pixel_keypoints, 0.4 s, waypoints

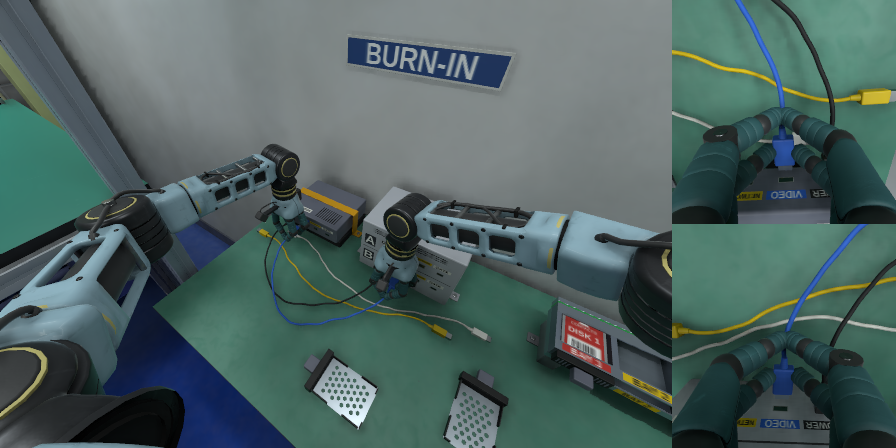R 124 149 598, -1 73 68, -86 -36 37, 0, tips 19 -3 131, 19 6 132, -19 14 131, -19 -15 130. L -128 23 727, -1 73 68, -78 -43 45, 0, tips 19 2 131, 19 -7 132, -19 -14 131, -19 14 130. Base. Camera 576, 0 -72 -70

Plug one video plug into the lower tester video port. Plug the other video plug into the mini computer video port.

R563541508559595505549588509t500536469i500452446m500451453r500548455 L451457508454506507459510507t500462467i500548448m500548455r500453456 B500500500
